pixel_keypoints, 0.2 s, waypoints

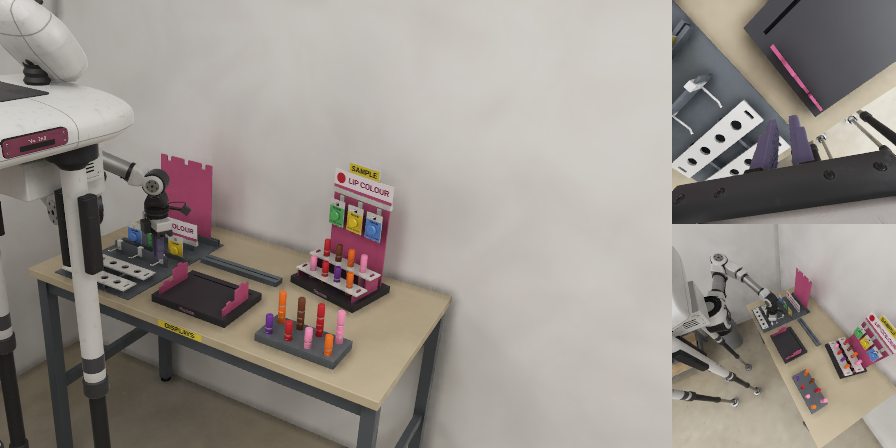R -528 87 1825, -8 92 38, 60 35 -72, 14. Base. Camera 948, 8 -92 -39

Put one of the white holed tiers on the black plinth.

R308489500309537510311553489 B500500500
